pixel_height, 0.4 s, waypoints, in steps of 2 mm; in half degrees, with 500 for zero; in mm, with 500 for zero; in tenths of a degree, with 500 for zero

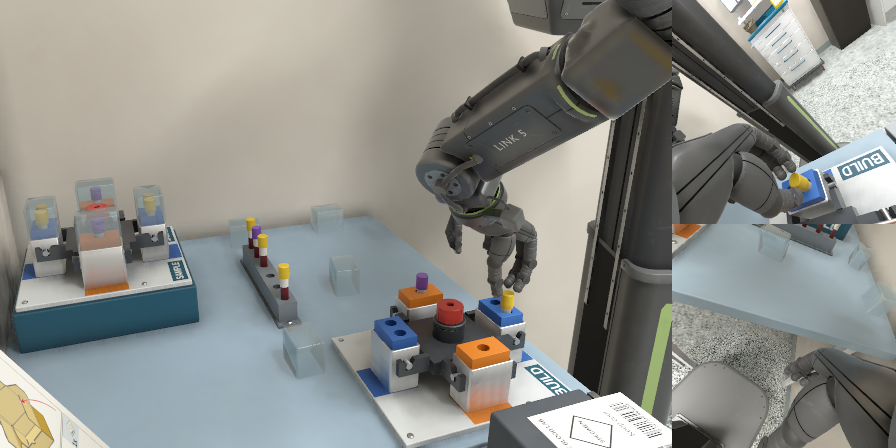R 272 449 1082, 38 90 -22, -92 39 0, 81, tips 13 -10 103, 18 89 104, 3 90 105, -11 90 102, -24 88 86. L 212 352 700, 0 100 1, -80 1 -60, 16, tips 12 -23 105, 20 -51 105, 5 -52 105, -9 -36 47, -18 -35 42. Base. Camera 1287, 0 36 93, 100 0 0

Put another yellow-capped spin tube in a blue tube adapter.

R481238419500500500500t500500500 L379249477499469499515t500506500i500490500m501491500r500502508l501502507
